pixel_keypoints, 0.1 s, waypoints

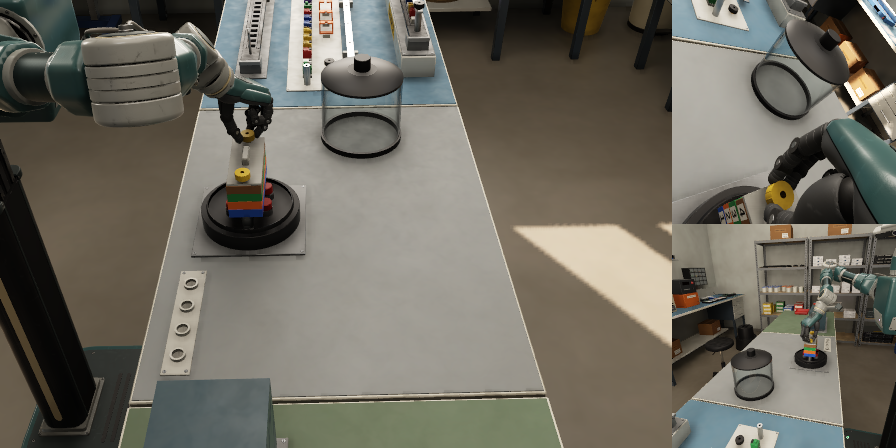R -161 -162 1244, 0 76 65, 72 -45 53, 16, tips 15 32 123, 24 61 125, 7 64 124, -10 40 63, -21 39 57. Base. Camera 832, 0 -76 -65

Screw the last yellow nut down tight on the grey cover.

R406273501406364507417361495t502517495i499491497m500493498r500500498l501501497 B500500500
